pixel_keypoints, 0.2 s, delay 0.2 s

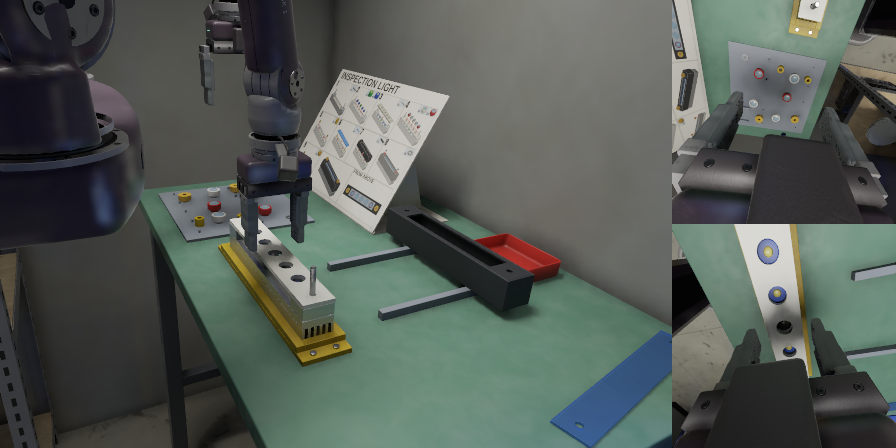R -90 18 756, -5 92 39, 88 -15 45, 63. L -171 -225 905, -5 92 39, -88 14 -45, 94. Base. Camera 405, 5 -92 -39

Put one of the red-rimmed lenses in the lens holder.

R441295442410428454469425436 L419274584403373592436369568 B500500500
